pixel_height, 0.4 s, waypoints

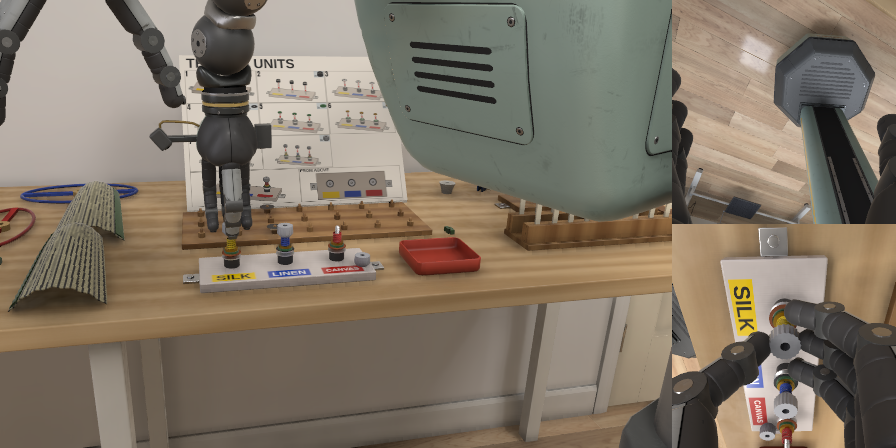R -137 277 773, 1 100 -1, -28 1 96, 16, tips 0 -17 145, 23 10 145, 0 17 148, -23 9 145. L -208 74 514, 0 100 0, 81 0 59, 126, tips 0 76 145, 23 -74 147, 0 -74 147, -23 -74 147. Base. Camera 356, 1 34 94, 100 -2 0

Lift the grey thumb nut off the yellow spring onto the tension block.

R227208098500531501485t500506498i500501500m500489496r500501499 L085094282500500500500 B500500500
